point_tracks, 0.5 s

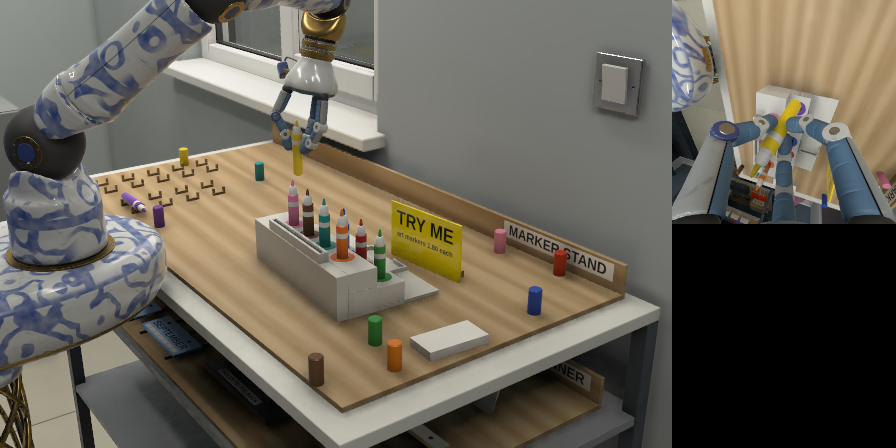R -63 -137 1471, -20 96 21, 97 16 19, 13, tips 0 -17 146, 10 5 144, -13 8 145. Base. Camera 612, -2 -93 -37
0: (312.3, 74.3, 1.446)
1: (289.3, 141.9, 1.468)
2: (308.0, 145.3, 1.474)
3: (0.000, -0.017, 0.146)
4: (0.010, 0.005, 0.144)
5: (-0.013, 0.008, 0.145)
base: (0.000, 0.000, 0.000)

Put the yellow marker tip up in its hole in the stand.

0: (347.6, 107.0, 1.415)
1: (321.9, 175.1, 1.416)
2: (333.5, 178.4, 1.415)
3: (-0.001, -0.006, 0.141)
5: (-0.004, -0.006, 0.137)
